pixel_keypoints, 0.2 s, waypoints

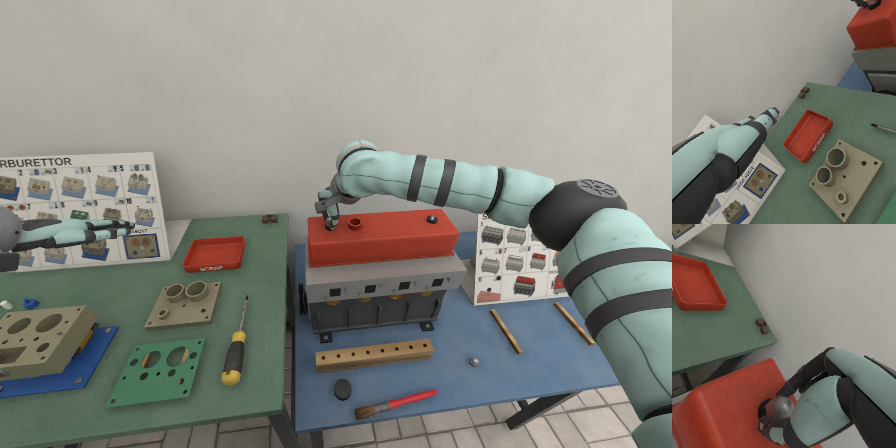R -14 -4 591, 0 78 63, -46 -56 69, 11, tips 14 24 104, 12 57 105, 6 37 52. L -375 68 395, -2 78 63, -9 62 -78, 25, tips 46 -87 63, 22 -120 81, 4 -129 86. Base. Head -7 34. Camera 1414, 1 -77 -63

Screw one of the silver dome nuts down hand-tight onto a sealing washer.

R493426501497497510489493492t499500500i500500500m500500501 L203469500247579505269550496t500500500 B500500500
